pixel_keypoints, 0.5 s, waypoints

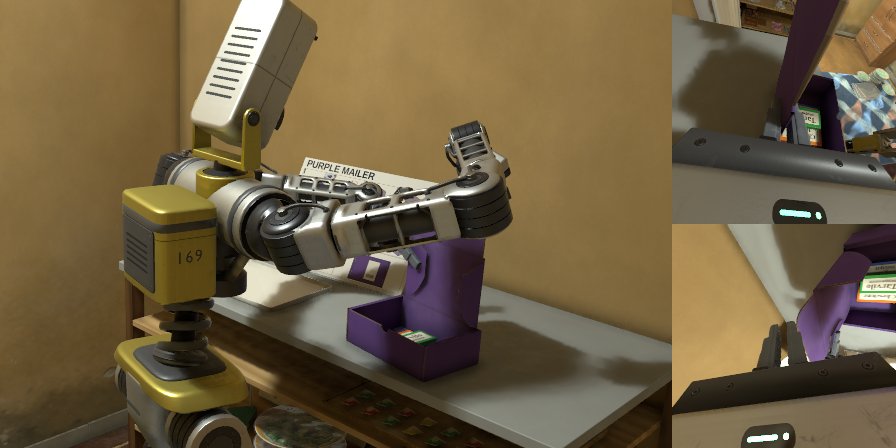R 298 -27 1732, 30 58 76, -72 66 -22, 10. L 179 82 1917, 50 67 -55, -80 11 -60, 9. Base. Camera 768, 5 -96 -28

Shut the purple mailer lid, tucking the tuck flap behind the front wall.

R594425564629460551624472554 L552499499578555501585554499 B500500500
